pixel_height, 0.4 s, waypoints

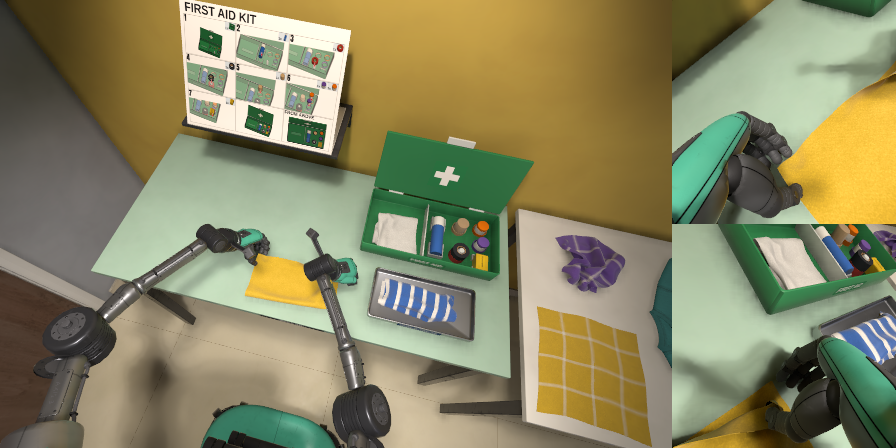R 52 986 368, -20 98 4, 92 17 36, 31, tips 15 24 124, 21 70 125, 4 70 125, -13 70 121, -28 73 109. L -191 985 422, 12 96 -23, -49 -15 -86, 32, tips 15 -23 125, 21 -70 125, 4 -70 125, -13 -70 122, -28 -72 109. Base. Camera 1019, 5 87 48, 100 -5 0

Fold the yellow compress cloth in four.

R346269106528483484499t500500500i500500500m500500500r500500500l500499500 L260254095529511502499t500500500i500500500m500500500r500500500l499500500 B500500500
